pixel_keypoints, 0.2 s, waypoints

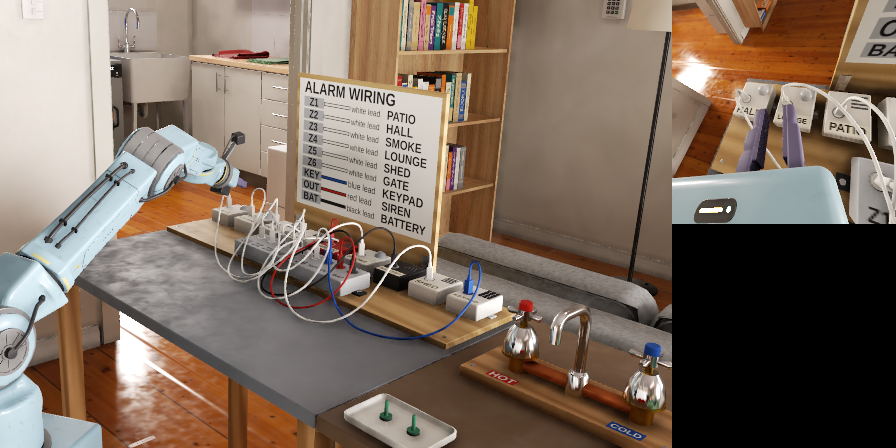R -226 -96 1824, 38 19 90, 90 15 -41, 17. Base. Camera 1344, 4 -96 -28

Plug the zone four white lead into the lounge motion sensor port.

R368393481389413483403416482 B500500500
